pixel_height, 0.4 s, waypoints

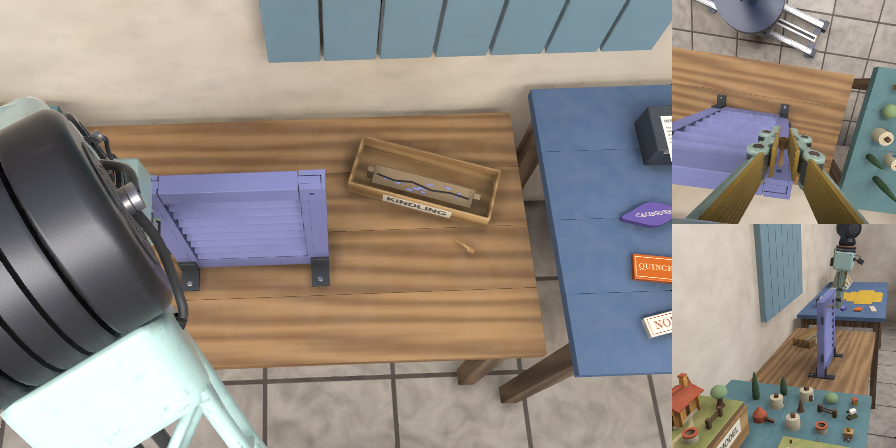R -325 1025 393, -1 99 12, -100 -1 -5, 14. Camera 1428, 0 93 37, 100 0 0

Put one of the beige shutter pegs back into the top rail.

R142231403500500499486
